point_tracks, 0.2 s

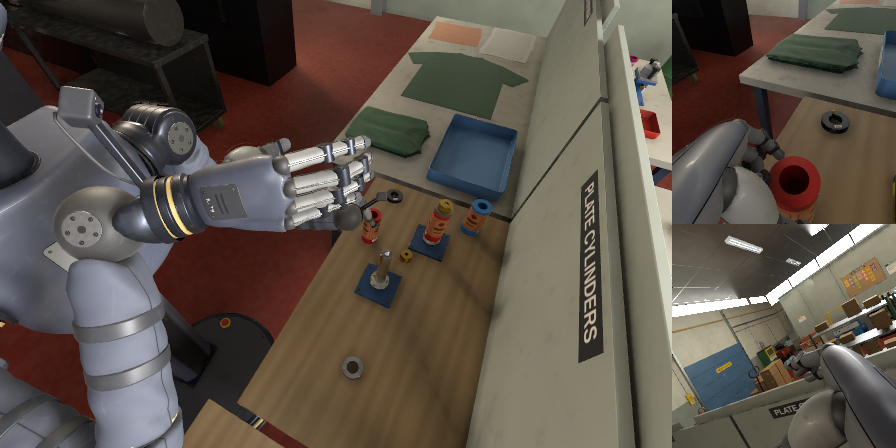R -21 -84 345, 62 -48 62, 76 19 -62, 96, tips 15 -12 123, 21 106 124, 4 106 125, -13 107 122, -28 104 102. L 114 -26 1030, 51 40 76, 28 76 -59, 46, tips 15 -4 125, 15 -88 125, 6 -43 74, -10 -40 66, -21 -39 59. Base. Camera 918, 2 -62 -79
0: (224.7, 191.7, 0.271)
1: (281.6, 144.6, 0.381)
2: (358.5, 149.3, 0.310)
3: (0.015, -0.012, 0.123)
4: (0.021, 0.106, 0.124)
5: (0.004, 0.106, 0.125)
6: (-0.013, 0.107, 0.122)
7: (-0.028, 0.104, 0.102)
10: (352.6, 198.2, 0.939)
11: (373.2, 222.6, 1.010)
12: (366.3, 207.6, 1.050)
13: (0.015, -0.004, 0.125)
14: (0.015, -0.088, 0.125)
15: (0.006, -0.043, 0.074)
16: (-0.010, -0.040, 0.066)
17: (-0.021, -0.039, 0.059)
base: (0.000, 0.000, 0.000)

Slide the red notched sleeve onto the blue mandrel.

0: (224.3, 191.7, 0.271)
1: (281.3, 144.5, 0.381)
2: (358.2, 149.1, 0.310)
10: (353.5, 199.0, 0.944)
11: (373.8, 222.8, 1.016)
12: (367.3, 208.7, 1.053)
13: (0.015, -0.007, 0.125)
14: (0.015, -0.084, 0.125)
16: (-0.010, -0.041, 0.066)
